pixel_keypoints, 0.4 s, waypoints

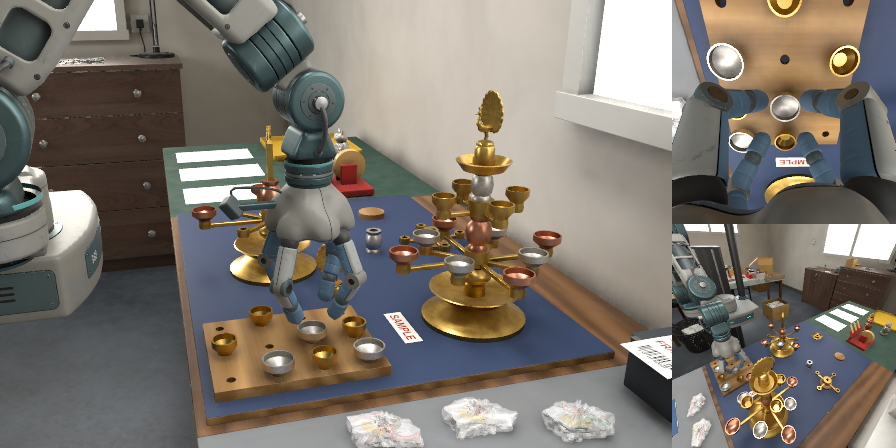R -33 99 847, 0 94 33, 50 -29 82, 52, tips 0 -35 158, 36 0 157, 0 36 158, -36 0 157. Base. Camera 460, 0 -94 -33

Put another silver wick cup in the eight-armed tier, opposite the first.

R474510511464650519486625503t500510500i491500500m500490500r509500500 B500500500
